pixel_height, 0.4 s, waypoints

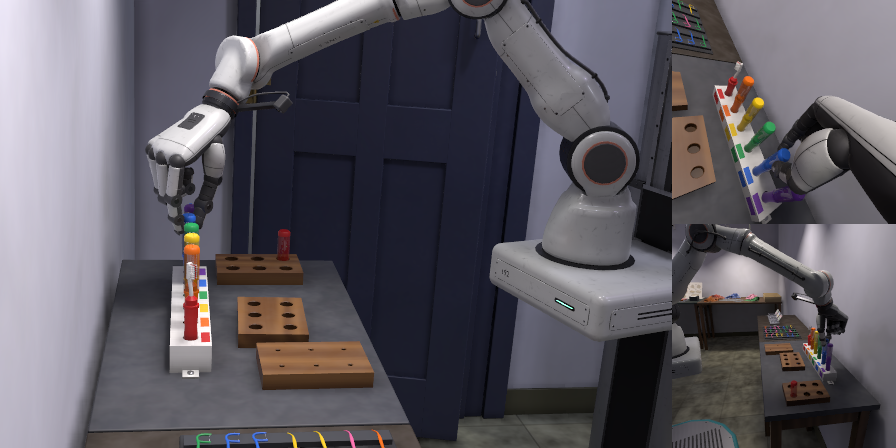R -222 434 1469, -1 100 -1, -66 -1 -75, 4, tips 20 49 175, 22 86 179, 10 64 90, -15 61 80, -31 59 72. Base. Camera 588, 2 28 96, 100 -6 0

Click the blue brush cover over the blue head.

R188220153501500499504t500498500i500504500m500500500r500500500l501500500 B500500500
